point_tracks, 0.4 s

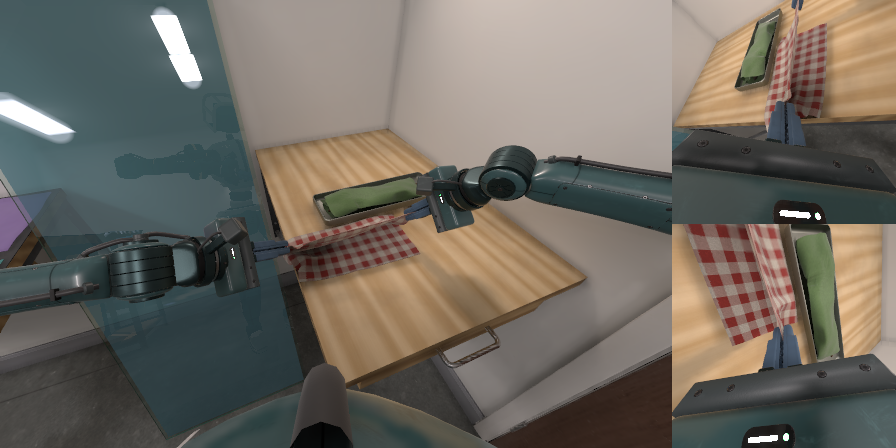R 161 -22 560, -40 24 88, -25 -96 15, 2. L -100 44 478, 62 -5 78, 27 95 -15, 2. Base. Head -2 42. Camera 1252, 0 -74 -67
0: (456.2, 193.6, 0.454)
1: (412.1, 217.7, 0.558)
2: (409.1, 207.9, 0.561)
10: (215.2, 257.7, 0.384)
11: (281.2, 253.1, 0.476)
12: (278.4, 241.5, 0.479)
base: (0.000, 0.000, 0.000)
head: (-0.037, 0.731)

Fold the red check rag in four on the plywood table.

0: (461.9, 222.6, 0.456)
1: (414.5, 234.2, 0.563)
2: (412.1, 223.7, 0.563)
10: (221.6, 290.2, 0.391)
11: (285.4, 272.5, 0.483)
12: (282.5, 260.4, 0.482)
